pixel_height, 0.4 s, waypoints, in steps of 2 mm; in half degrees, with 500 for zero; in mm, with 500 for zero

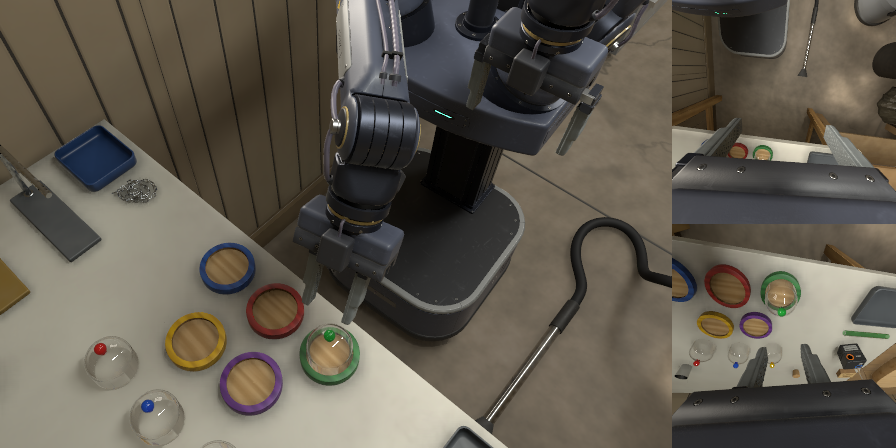R -5 625 316, -22 89 -40, 88 0 -48, 44. L 221 496 494, 0 100 0, 78 0 -62, 110. Camera 1594, 0 82 57, 100 0 0

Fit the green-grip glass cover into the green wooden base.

done
